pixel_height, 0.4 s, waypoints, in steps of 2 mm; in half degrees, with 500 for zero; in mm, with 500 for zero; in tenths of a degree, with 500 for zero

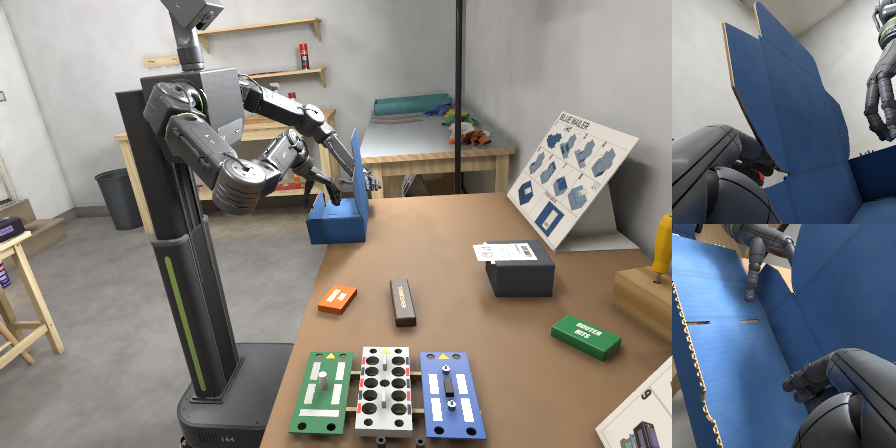R -88 403 1168, -8 99 -8, 90 11 43, 81, tips 12 -8 104, 18 86 105, 3 86 105, -11 87 102, -23 86 87. L 50 449 1320, -13 48 -87, -36 79 49, 81, tips 12 8 104, 17 -83 106, 3 -89 106, -10 -90 102, -23 -87 86. Base. Camera 1360, -4 38 93, 100 10 0

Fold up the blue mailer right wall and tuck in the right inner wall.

R318217453500506502500t500497499i500502499m500504500r500504500l500502499 L364197453500501498500t486511493i501502501m500500500r500500500l500499499 B500501500
